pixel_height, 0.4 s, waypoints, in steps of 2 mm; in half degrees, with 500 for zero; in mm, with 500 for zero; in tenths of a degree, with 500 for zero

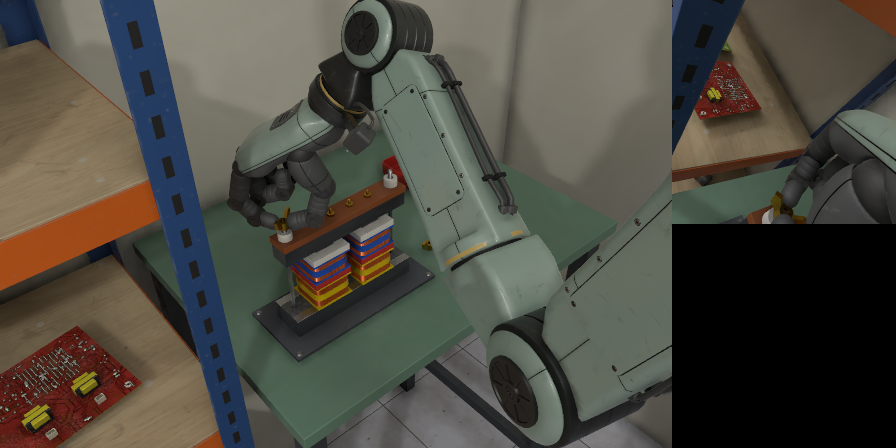R -89 476 617, 0 100 0, -98 0 20, 1, tips 23 41 128, 25 69 130, 8 54 76, -13 52 67. Base. Camera 1440, -3 61 79, 100 6 0

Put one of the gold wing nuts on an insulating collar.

R283226482500500500502t500499500i500501500m500500500r500499501 B500500500
